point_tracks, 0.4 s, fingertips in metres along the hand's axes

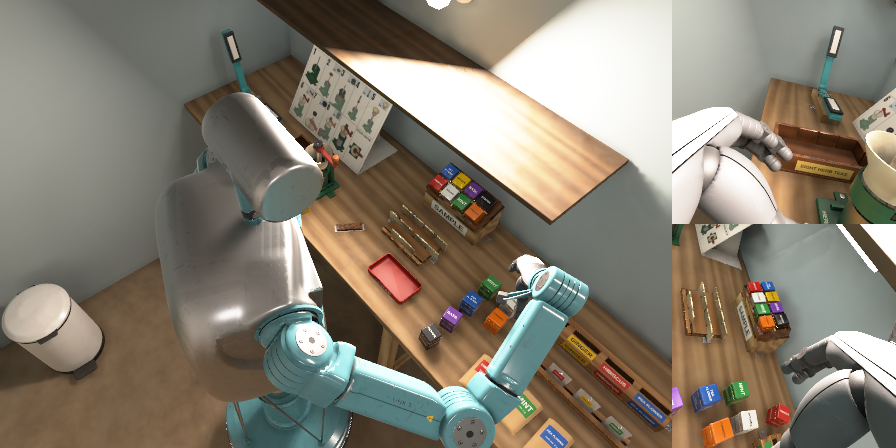R 392 145 1048, 2 59 81, 19 -80 57, 96, tips 15 -11 123, 24 104 125, 6 105 126. L -127 -118 1506, 43 -22 87, 85 42 -32, 66, tips 15 -6 124, 24 -87 125, 7 -87 125. Base. Camera 2069, -1 -59 -81
0: (533.4, 260.9, 0.951)
1: (516.8, 314.2, 1.014)
2: (515.4, 267.3, 1.081)
3 thumb: (0.015, -0.011, 0.123)
4 index: (0.024, 0.104, 0.125)
5 middle: (0.006, 0.105, 0.126)
10: (273.0, 191.2, 1.401)
11: (305.5, 190.7, 1.493)
12: (282.8, 179.7, 1.520)
13 thumb: (0.015, -0.006, 0.124)
14 index: (0.024, -0.087, 0.125)
15 middle: (0.007, -0.087, 0.125)
base: (0.000, 0.000, 0.000)

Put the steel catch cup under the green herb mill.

done
